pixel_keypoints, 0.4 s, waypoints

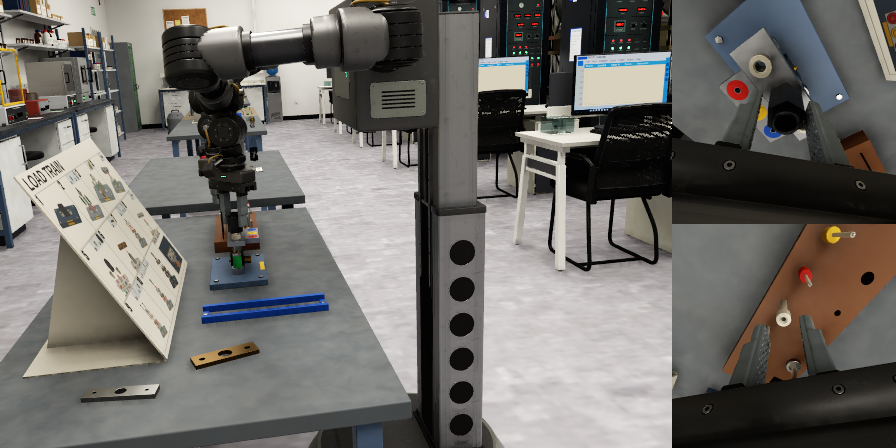R -330 -73 1791, 4 97 25, 58 -23 78, 30. L -236 -9 1454, 3 97 25, -79 -13 59, 42. Base. Camera 1242, -5 -97 -25

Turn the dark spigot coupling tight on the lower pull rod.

R381399500 L395417500386494481412490518 B500500500
